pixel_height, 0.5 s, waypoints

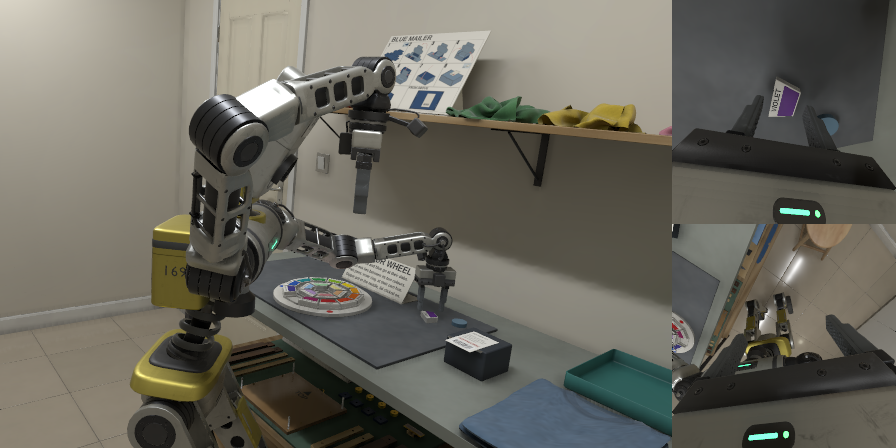R 56 148 927, 0 100 0, -5 0 -100, 110. L 336 546 1544, 0 100 0, 99 0 14, 56. Base. Camera 598, 2 20 98, 100 -9 0

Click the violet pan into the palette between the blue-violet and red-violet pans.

L429313029500501499500 B500500500
